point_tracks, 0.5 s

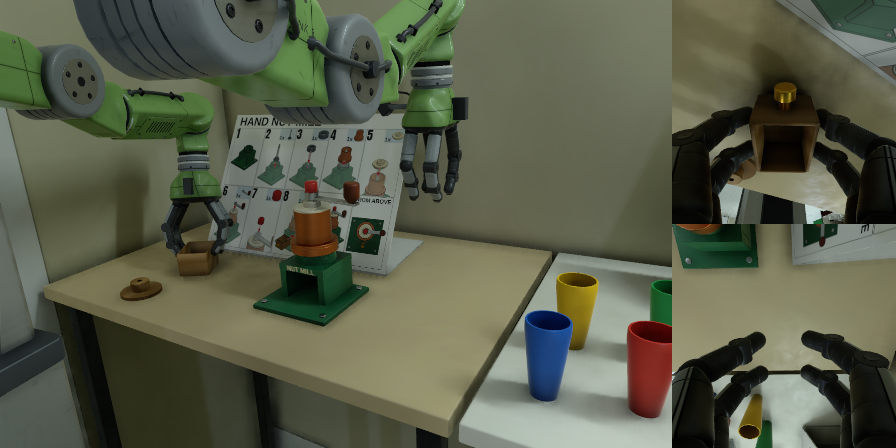R 146 -55 780, 6 95 30, 53 -28 80, 32, tips 18 -24 147, 18 24 147, -18 24 147, -18 -24 147. L -264 47 988, 6 100 4, 100 -6 -5, 52, tips 18 34 147, 18 -34 146, -18 -34 147, -18 34 147. Base. Camera 1160, -6 -95 -30
0: (430.5, 106.7, 0.744)
1: (424.0, 190.9, 0.759)
2: (436.9, 183.3, 0.801)
3: (0.018, -0.024, 0.147)
4: (0.018, 0.024, 0.147)
5: (-0.018, 0.024, 0.147)
6: (-0.018, -0.024, 0.147)
10: (194.3, 185.3, 0.983)
11: (216.8, 246.4, 0.986)
12: (180.3, 248.4, 0.989)
13: (0.018, 0.034, 0.147)
14: (0.018, -0.034, 0.146)
15: (-0.018, -0.034, 0.147)
16: (-0.018, 0.034, 0.147)
base: (0.000, 0.000, 0.000)

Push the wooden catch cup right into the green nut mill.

0: (430.7, 106.7, 0.744)
1: (424.2, 190.9, 0.759)
2: (437.0, 183.3, 0.800)
3: (0.018, -0.023, 0.147)
6: (-0.018, -0.023, 0.147)
10: (208.2, 181.7, 0.925)
11: (212.7, 249.7, 0.920)
12: (194.1, 244.4, 0.955)
13: (0.018, 0.020, 0.144)
14: (0.018, -0.014, 0.141)
15: (-0.018, -0.013, 0.142)
16: (-0.018, 0.013, 0.142)
